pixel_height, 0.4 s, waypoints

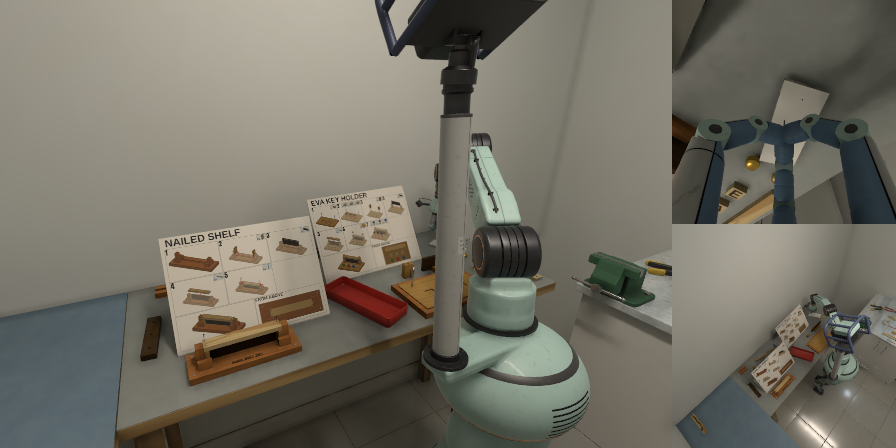R 426 564 1406, -1 100 0, 78 0 63, 0, tips 0 -6 131, 6 2 132, -5 3 132. Base. Camera 634, 0 35 94, 100 0 0

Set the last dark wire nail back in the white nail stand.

R445237096499500500503t500511492i483492485m515491486 B500501500
